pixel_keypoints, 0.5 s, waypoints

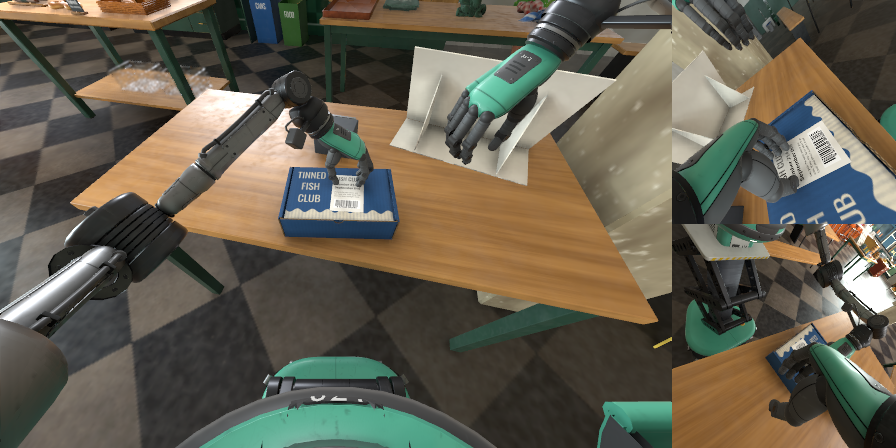R 249 -129 386, 16 53 83, -93 36 -5, 40, tips 15 19 124, 21 75 126, 4 75 126, -13 75 122, -28 77 109. L 28 -105 538, 2 58 82, -100 -2 3, 39, tips 15 -20 124, 21 -74 126, 4 -74 125, -13 -74 122, -28 -76 109. Base. Head 0 46. Camera 1265, 0 -58 -81

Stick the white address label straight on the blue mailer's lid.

R676274502656378501627396502t500499500i500500500m499501500l500500500 L512368448499437458522438458t500500500i500500500m500500500 B500500500
